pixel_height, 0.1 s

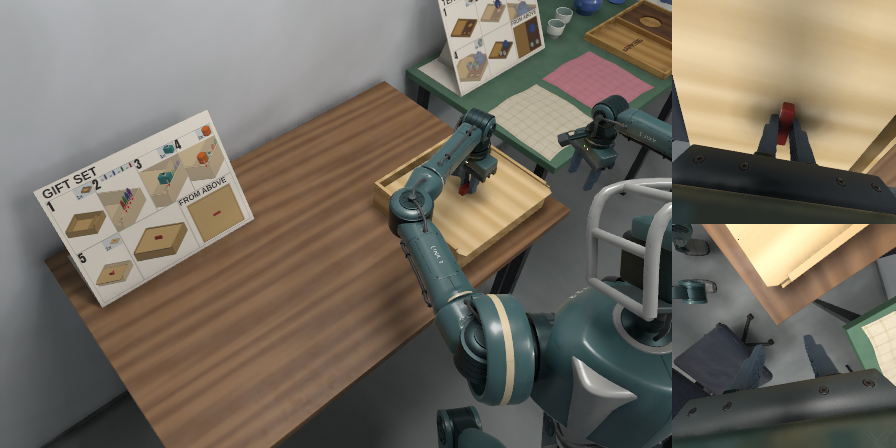R 620 1065 1056, 0 100 1, -32 0 95, 55. L 338 1077 1036, 8 100 6, -64 1 77, 16. Base. Camera 1172, 0 76 64, 100 -1 0

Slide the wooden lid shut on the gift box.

R580176108 L464182095500500500484 B500500500
